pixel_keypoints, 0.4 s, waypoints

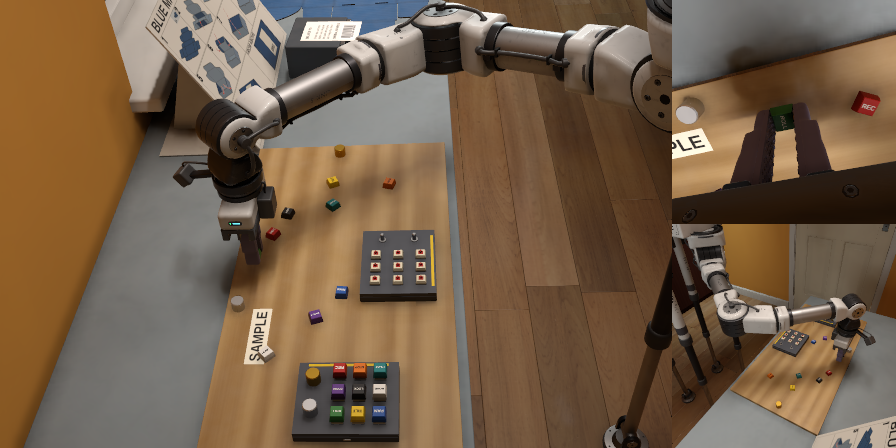R -123 40 1217, 9 74 67, 8 -68 73, 17. Base. Camera 885, -9 -74 -67

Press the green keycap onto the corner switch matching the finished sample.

R462431483476530490467519479 B500500500
